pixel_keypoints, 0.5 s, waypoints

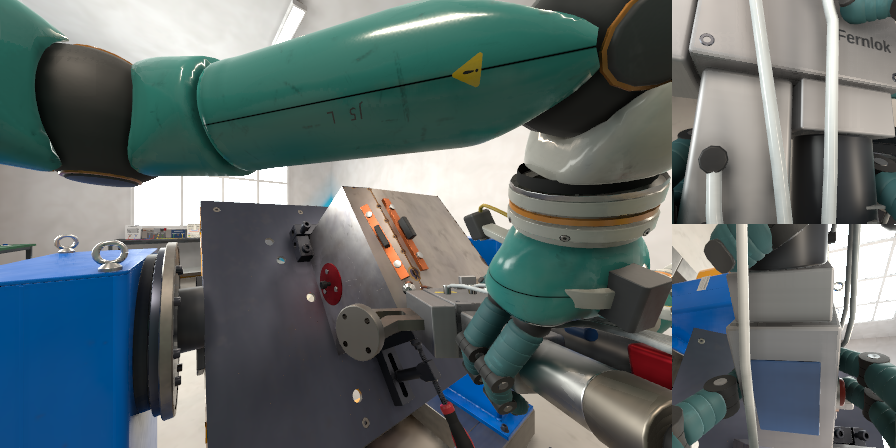R 213 118 277, -96 22 17, -20 -97 15, 54, tips 0 -29 146, 12 39 146, -12 45 146. L 179 128 194, 26 88 40, 96 -29 1, 71, tips 0 51 144, 12 -39 146, -12 -35 145. Base. Head 3 0. Camera 1098, 0 -100 0

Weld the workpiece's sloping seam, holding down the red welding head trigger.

R805602423689667436673590431t500526491i500476495m500483498 L760501360774683394680722402t500472497i500523496m500520497 B500500500
